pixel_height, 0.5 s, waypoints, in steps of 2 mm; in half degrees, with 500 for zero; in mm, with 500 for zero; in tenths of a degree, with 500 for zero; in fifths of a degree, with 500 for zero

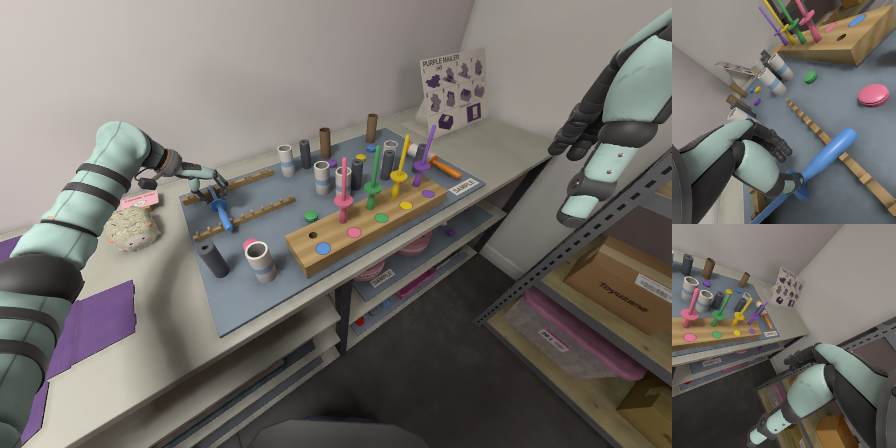R 171 98 140, 0 100 -3, 55 3 84, 81, tips 13 -10 103, 18 89 104, 3 90 105. L -332 400 469, 1 100 -2, -83 0 -56, 25, tips 13 -21 104, 18 -58 105, 4 -58 105. Base. Head 3 36. Camera 1304, -1 73 68, 100 1 0

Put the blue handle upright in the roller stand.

R570171603500500500500 L219206434503501503501t500499500i500501500m500500500 B500500500 E500499
